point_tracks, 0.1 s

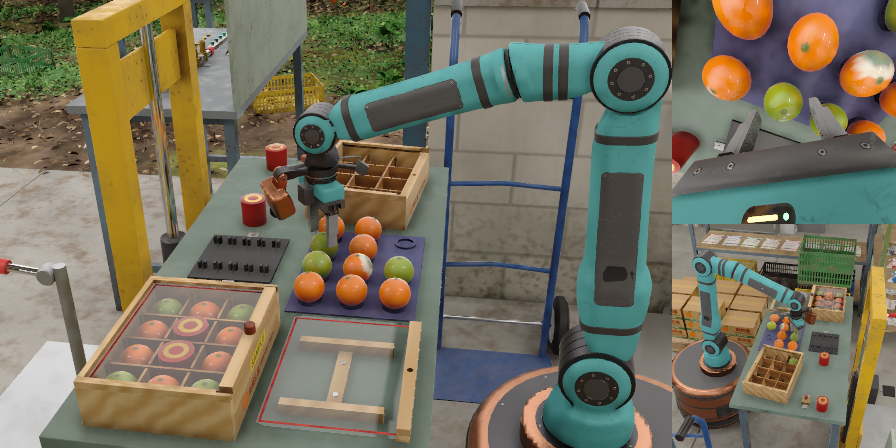R -27 18 1506, 2 89 45, 48 39 -79, 68. Base. Camera 1570, -2 -89 -46
0: (319.9, 177.7, 1.451)
1: (311.7, 223.6, 1.540)
2: (331.9, 241.0, 1.471)
base: (0.000, 0.000, 0.000)

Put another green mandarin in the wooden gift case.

0: (320.2, 184.9, 1.458)
1: (312.0, 230.0, 1.547)
2: (332.1, 247.7, 1.478)
